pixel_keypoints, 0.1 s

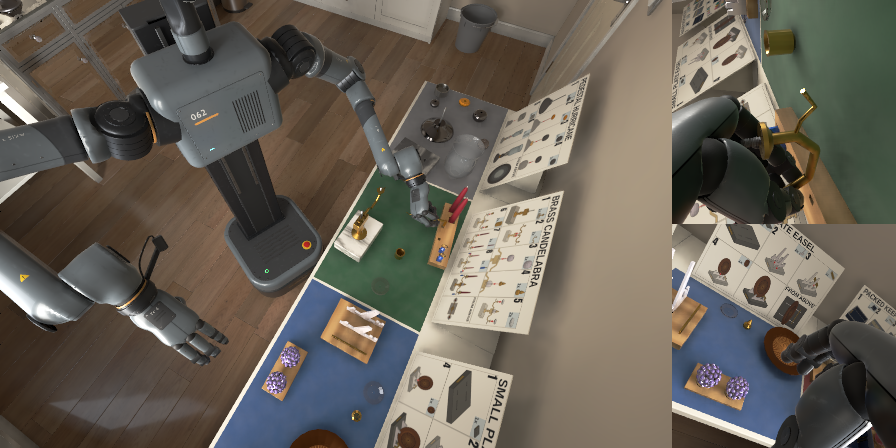R -278 208 650, 0 45 89, 78 56 -29, 96, tips 17 -13 122, 29 106 123, 6 107 125, -18 107 121. L 325 -13 1062, 75 53 41, 36 -83 42, 3, tips 17 -34 123, 24 -53 125, 6 -53 124, -14 -43 56. Base. Camera 996, 0 -45 -89

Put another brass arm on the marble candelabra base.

R336633500t500500500i500500500m500500500r500500500 L574460488598488486597492490t502484494i499511495m500507496r500501501 B500500500
